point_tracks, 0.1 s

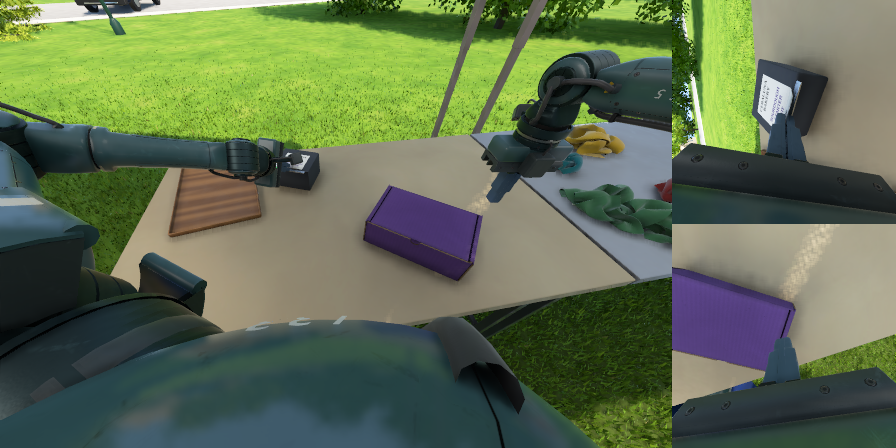R 327 -59 461, 0 66 75, 100 -1 0, 0. L -146 -164 644, 19 -17 97, -15 97 20, 0. Base. Head 26 49. Camera 471, 0 -66 -75
0: (532.4, 139.6, 0.371)
1: (489.2, 194.5, 0.461)
2: (498.9, 194.4, 0.461)
10: (263.4, 161.7, 0.528)
11: (283.8, 169.4, 0.646)
12: (284.5, 162.2, 0.642)
base: (0.000, 0.000, 0.000)
head: (0.451, 0.850)

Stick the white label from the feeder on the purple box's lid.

0: (532.1, 139.6, 0.372)
1: (488.7, 194.4, 0.462)
2: (499.0, 194.3, 0.462)
10: (264.0, 161.0, 0.530)
11: (284.3, 168.7, 0.648)
12: (285.0, 161.7, 0.644)
